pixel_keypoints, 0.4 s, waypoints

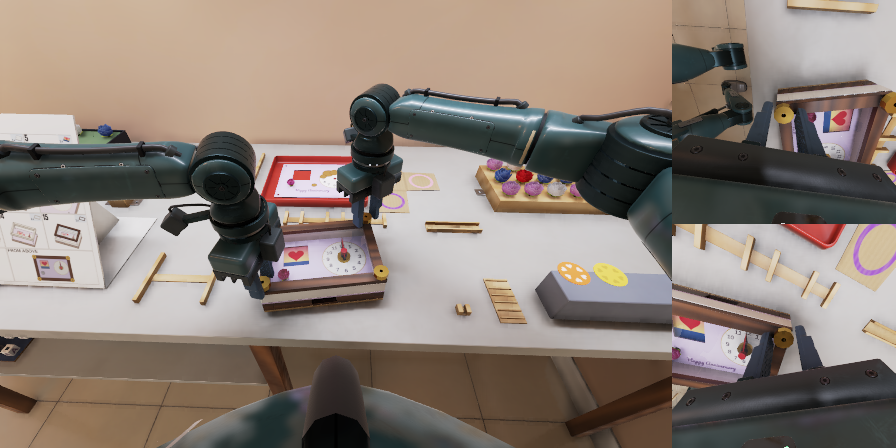R 59 -16 564, 0 72 70, 82 -40 41, 30. L -117 90 453, 1 72 70, 21 -68 70, 30. Base. Head 0 44. Camera 458, 0 -72 -69

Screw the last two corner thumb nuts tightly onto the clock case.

R534408500525489511532483489 L408503500427576477423592524 B500500500
